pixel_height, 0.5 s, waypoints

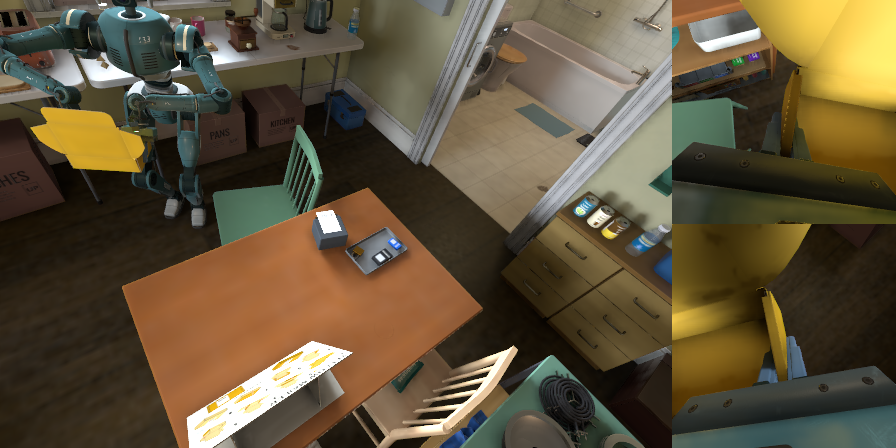R -831 953 1016, 4 87 -49, -100 0 -7, 9. L -606 953 1032, 3 87 -49, -100 1 -5, 9. Base. Camera 1147, 12 76 64, 99 -16 0

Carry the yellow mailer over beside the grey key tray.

R077153195500500500491 L141158194500500500491 B433569453
